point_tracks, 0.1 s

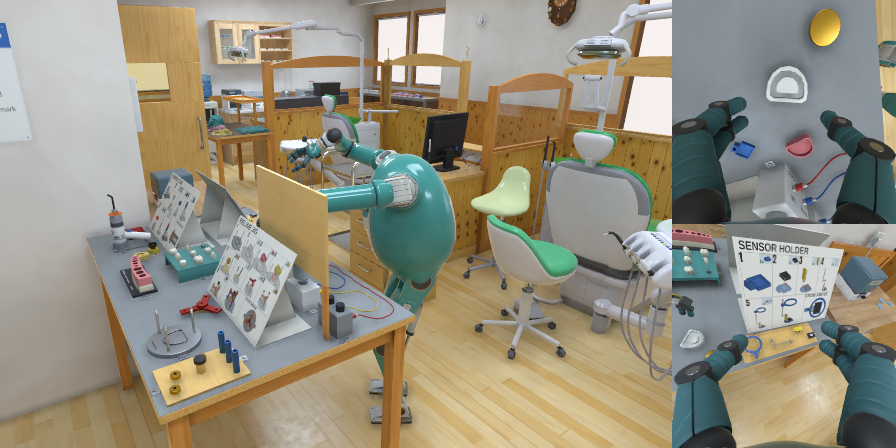R -200 -279 2141, -83 53 19, -22 -61 76, 81, tips 0 -50 146, 12 48 147, -12 48 147. L -270 36 1969, 0 94 34, 100 -3 9, 82, tips 0 50 145, 12 -49 147, -12 -49 147. Base. Camera 801, -1 -94 -35
0: (313.1, 148.6, 2.119)
1: (293.7, 168.7, 2.103)
2: (290.5, 157.7, 2.180)
3: (0.000, -0.050, 0.146)
4: (0.012, 0.048, 0.147)
5: (-0.012, 0.048, 0.147)
10: (270.6, 204.7, 1.928)
11: (283.9, 230.9, 1.974)
12: (259.9, 231.7, 1.964)
13: (0.000, 0.050, 0.145)
14: (0.012, -0.049, 0.147)
15: (-0.012, -0.049, 0.147)
base: (0.000, 0.000, 0.000)

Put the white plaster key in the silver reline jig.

10: (271.4, 207.2, 1.937)
11: (284.6, 233.3, 1.983)
12: (260.7, 234.2, 1.973)
